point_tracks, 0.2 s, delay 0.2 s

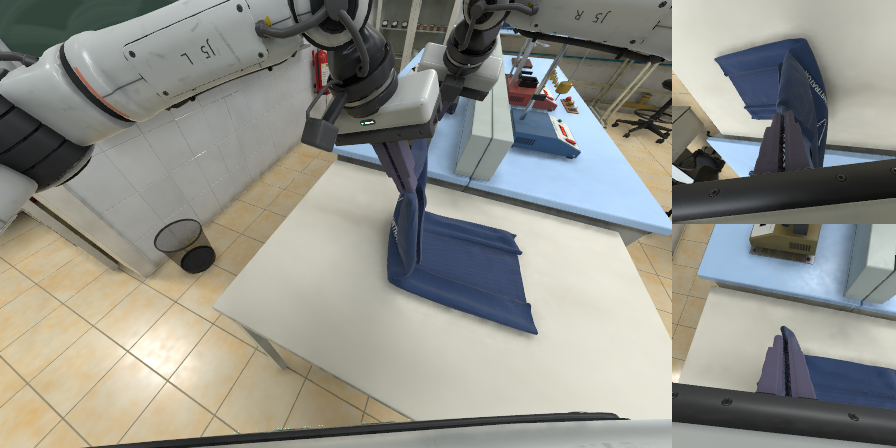R 220 -239 534, 6 21 98, 94 33 -13, 5. L 117 -67 372, 48 45 75, -80 -13 59, 3. Base. Head -3 48. Camera 1332, 0 -67 -74
0: (449.3, 81.3, 0.417)
1: (422.2, 121.6, 0.536)
2: (432.5, 124.3, 0.532)
10: (382.3, 126.9, 0.282)
11: (398.9, 182.4, 0.379)
12: (412.6, 182.8, 0.365)
base: (0.000, 0.000, 0.000)
head: (-0.054, 0.838)

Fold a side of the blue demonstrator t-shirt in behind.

0: (479.3, 84.1, 0.405)
1: (447.3, 125.0, 0.524)
2: (457.4, 128.0, 0.520)
10: (409.7, 129.0, 0.278)
11: (421.2, 186.1, 0.373)
12: (435.4, 187.2, 0.358)
base: (0.000, 0.000, 0.069)
